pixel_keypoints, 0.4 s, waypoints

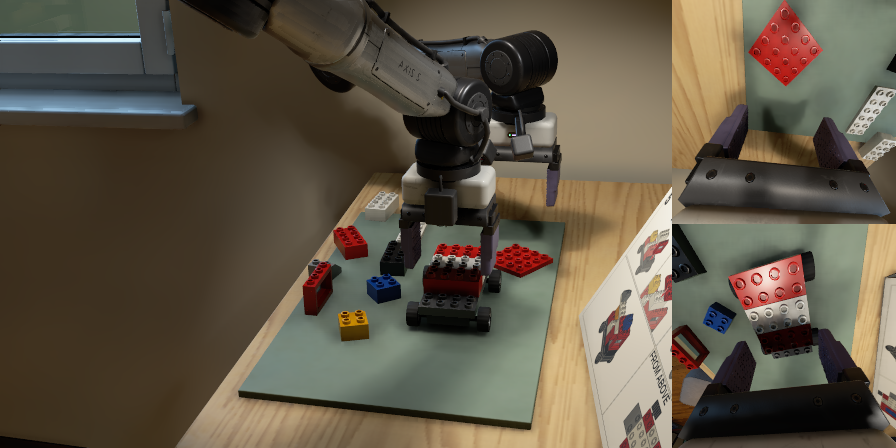R 130 37 1076, 6 92 38, 94 7 -33, 77. L 241 -43 1255, 6 92 38, -95 -6 30, 80. Base. Camera 537, -6 -92 -38

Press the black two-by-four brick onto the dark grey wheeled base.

R583365546560491562616526525 L680320501 B500500500
